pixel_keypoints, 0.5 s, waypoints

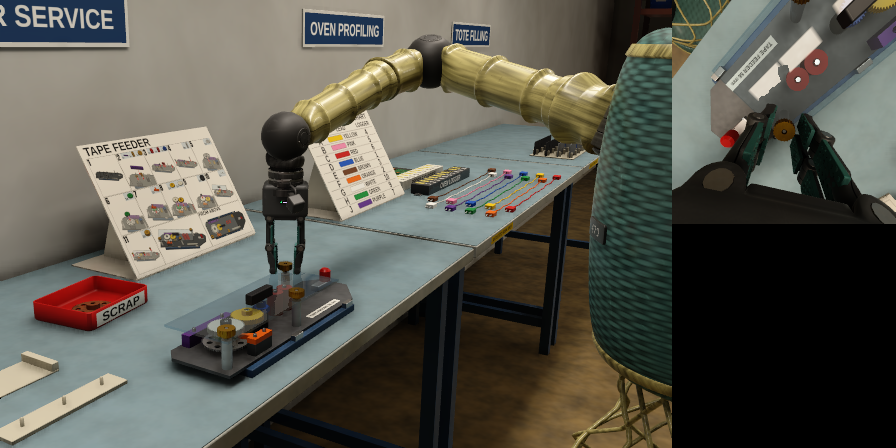R -93 68 1300, -2 97 26, -100 -1 -3, 30. Base. Camera 488, 2 -97 -25

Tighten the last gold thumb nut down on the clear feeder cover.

R449459500455548514442557486 B500500500
